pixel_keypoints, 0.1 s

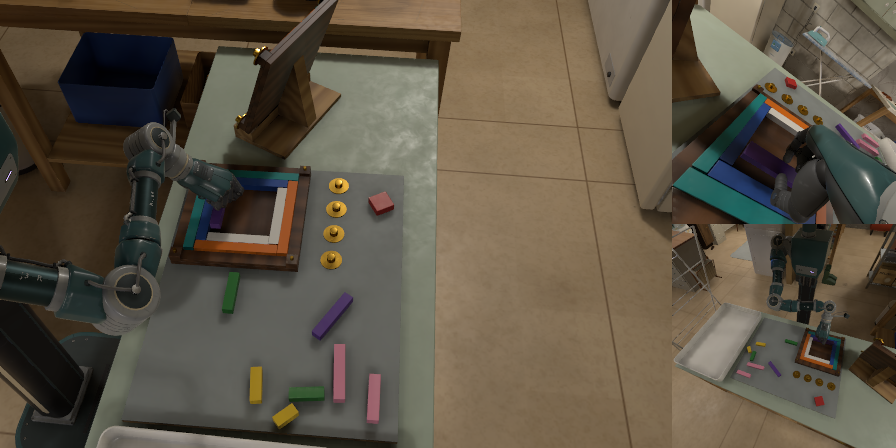R -249 -51 1373, 2 53 85, 100 7 -7, 8, tips 18 30 107, 18 62 108, 6 44 63, -10 43 56, -22 42 51. Base. Camera 1144, -1 -59 -81

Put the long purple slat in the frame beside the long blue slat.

R376420507382468508390468508t500507496i501491495m500500500r500500500l500500500 B500500500
